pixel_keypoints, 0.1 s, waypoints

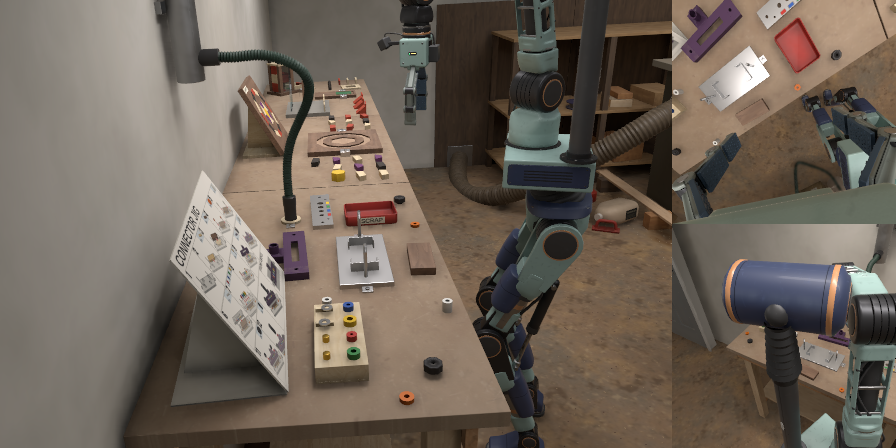R 189 -253 1385, 5 91 40, 29 -40 87, 138. Base. Camera 1503, -5 -91 -40

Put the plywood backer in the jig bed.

R574265505569355504578330505
